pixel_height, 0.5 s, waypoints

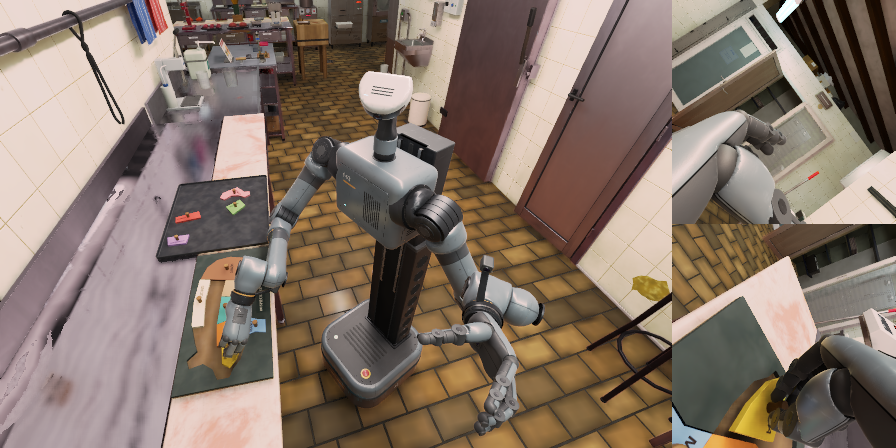R -297 820 424, -49 87 -11, 17 -3 -98, 6, tips 17 35 124, 24 57 125, 6 58 124, -14 42 57. L 160 438 189, -88 -17 -44, -46 12 88, 96, tips 17 13 122, 29 -106 123, 6 -107 125, -18 -107 121. Base. Camera 874, -1 66 75, 100 1 0

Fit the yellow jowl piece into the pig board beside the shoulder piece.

R231347043506500498494t501512497i500495498m500496498r500500500 B500500500
